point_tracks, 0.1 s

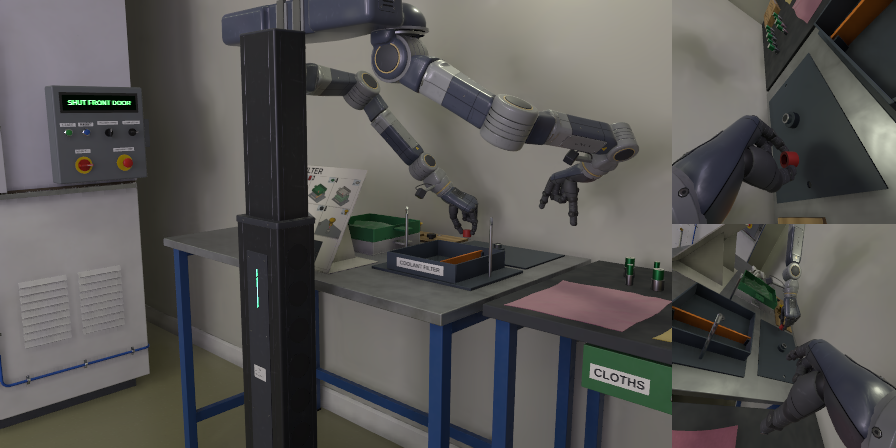R 544 -29 1517, -8 92 38, -39 -38 84, 67, tips 15 -9 124, 15 103 125, 6 43 74, -10 40 66, -21 39 60. L 399 20 1882, 23 87 44, -84 -5 55, 9, tips 15 -30 124, 15 -64 126, 7 -45 63, -10 -42 56, -22 -42 51. Base. Camera 1270, -1 -99 -17
0: (567.4, 164.3, 1.472)
1: (569.0, 217.7, 1.480)
2: (544.5, 204.9, 1.553)
3: (0.015, -0.009, 0.124)
4: (0.015, 0.103, 0.125)
5: (0.006, 0.043, 0.074)
6: (-0.010, 0.040, 0.066)
7: (-0.021, 0.039, 0.060)
10: (460.3, 194.5, 1.829)
11: (461.3, 229.2, 1.890)
12: (470.5, 229.8, 1.874)
13: (0.015, -0.030, 0.124)
14: (0.015, -0.064, 0.126)
15: (0.007, -0.045, 0.063)
16: (-0.010, -0.042, 0.056)
17: (-0.022, -0.042, 0.051)
base: (0.000, 0.000, 0.000)

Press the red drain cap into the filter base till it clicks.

0: (568.0, 157.8, 1.473)
1: (562.7, 209.2, 1.500)
2: (544.3, 197.1, 1.554)
3: (0.015, 0.004, 0.124)
4: (0.015, 0.090, 0.125)
10: (460.0, 184.5, 1.830)
11: (462.6, 221.7, 1.875)
12: (469.0, 221.6, 1.865)
13: (0.016, -0.044, 0.120)
14: (0.017, -0.051, 0.121)
15: (0.007, -0.044, 0.063)
16: (-0.011, -0.043, 0.056)
